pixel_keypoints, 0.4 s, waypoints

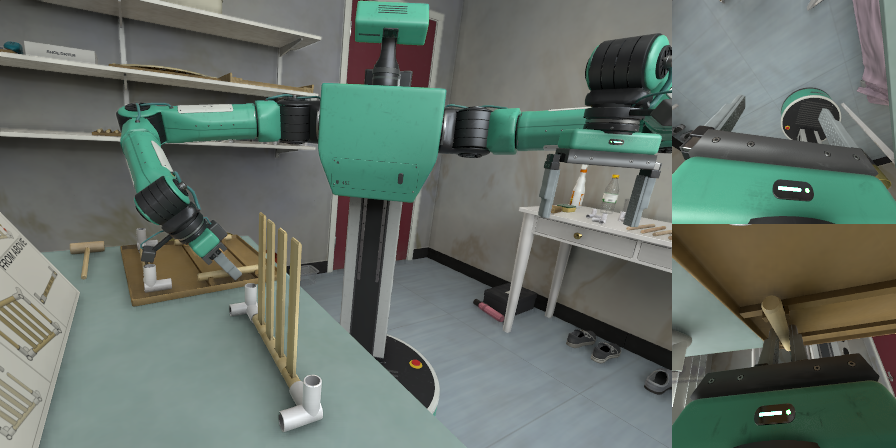R -224 103 763, 47 70 53, -55 -24 80, 16. L 382 -16 533, -7 97 25, -98 -11 16, 110. Base. Camera 327, 7 -97 -25

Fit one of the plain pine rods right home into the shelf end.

R359509498398569503395563494 L770362500 B500500500
